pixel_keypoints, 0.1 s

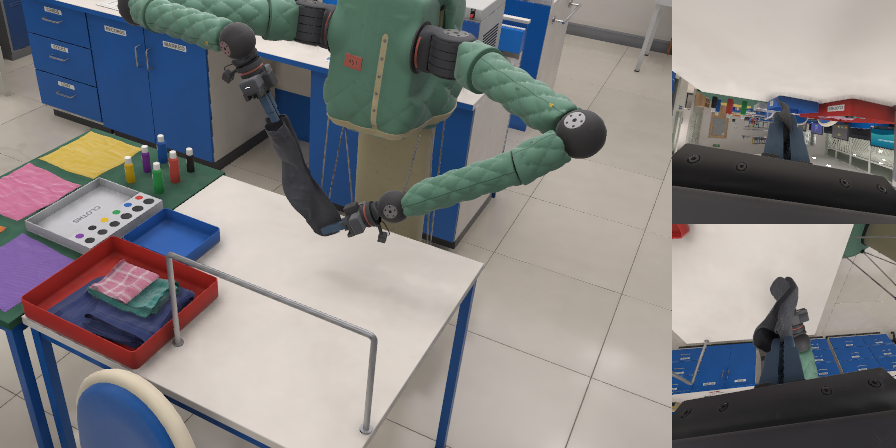R -155 -273 1846, 40 82 41, 27 -54 80, 3. L -26 14 2015, -86 29 41, -26 45 -86, 4. Base. Camera 1242, 4 -83 -56

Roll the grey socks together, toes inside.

R411277501434340502436337499 L528487500489508502491504498 B500500500
